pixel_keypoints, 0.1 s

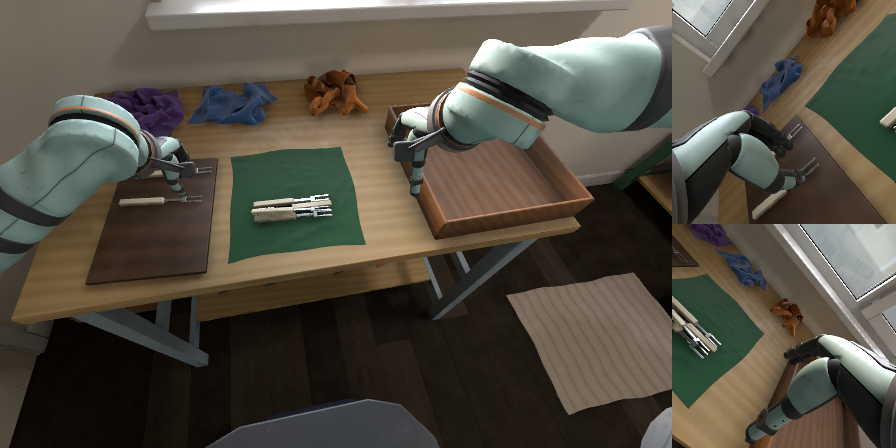R 101 -88 441, -5 54 84, -18 -83 53, 81, tips 13 -10 103, 18 89 104, 3 90 105. L -266 -75 522, -4 54 84, 14 83 -53, 28, tips 13 -19 105, 18 -59 106, 3 -60 106. Base. Camera 488, 5 -54 -84

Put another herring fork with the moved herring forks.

R592298499578449500557375499 L285352508320453504326419509t500500500i500500500m500500500 B500500500
